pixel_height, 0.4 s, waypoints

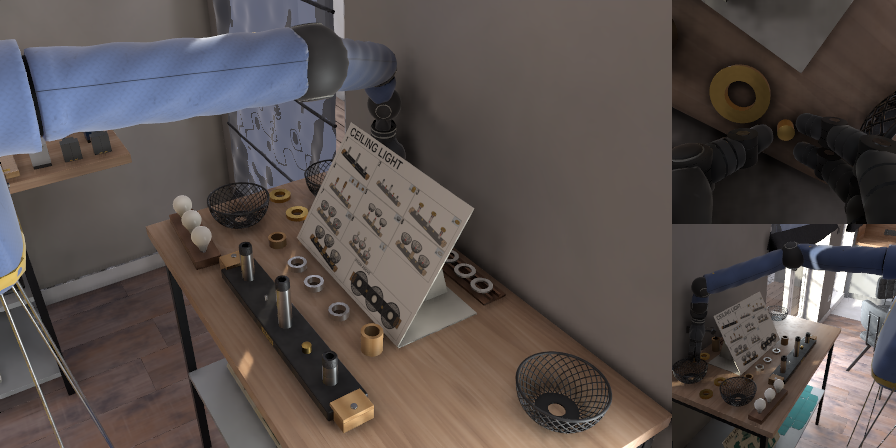R 100 846 1393, 1 99 11, -87 -5 48, 20, tips 0 -22 176, 15 21 178, -15 21 178. Base. Camera 877, -1 55 83, 100 2 0

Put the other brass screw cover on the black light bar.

R381198023500500500496t500503500i500496500m500496500
